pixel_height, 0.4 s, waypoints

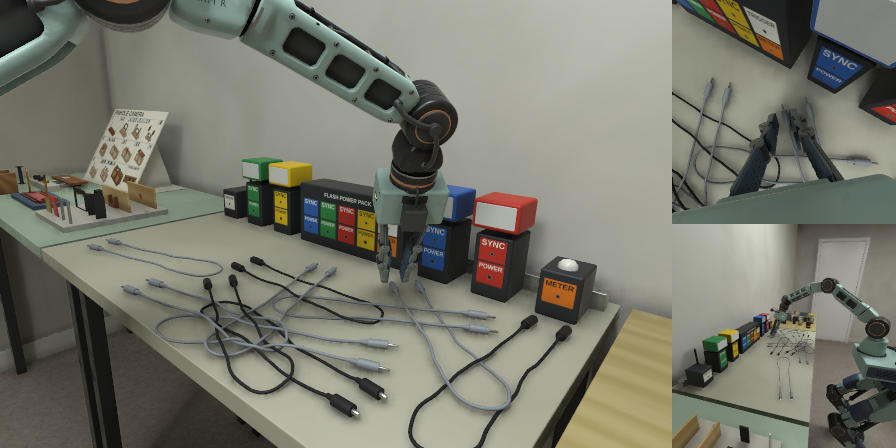R 103 269 680, -3 91 42, 100 0 7, 22. Base. Camera 312, 0 27 96, 100 -2 0

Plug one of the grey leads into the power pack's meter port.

R394278026500499500500 B500500500
